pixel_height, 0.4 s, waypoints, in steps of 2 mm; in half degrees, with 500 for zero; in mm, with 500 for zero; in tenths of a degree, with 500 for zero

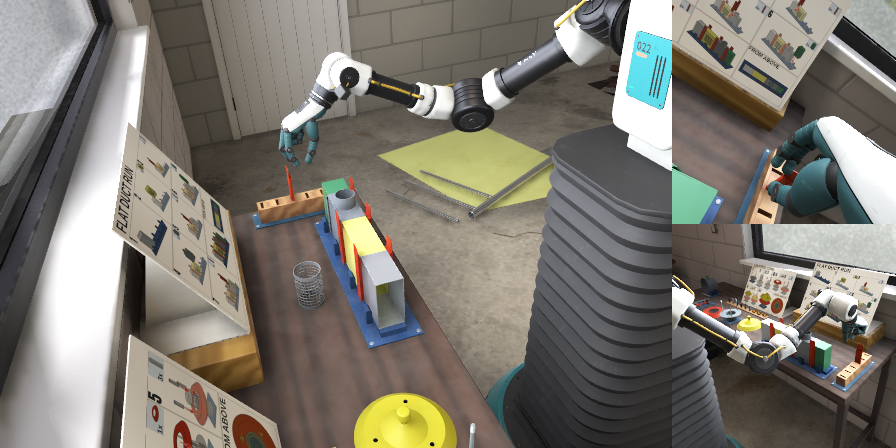R -139 571 1130, -6 99 -12, -97 -9 -24, 14, tips 15 32 124, 24 61 126, 7 61 125, -10 40 66, -21 39 60. Base. Camera 1521, -6 56 83, 99 10 0

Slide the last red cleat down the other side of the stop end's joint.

R284157470497499500499t500500500i500501500m500500500r500500500l500500500 B500500500
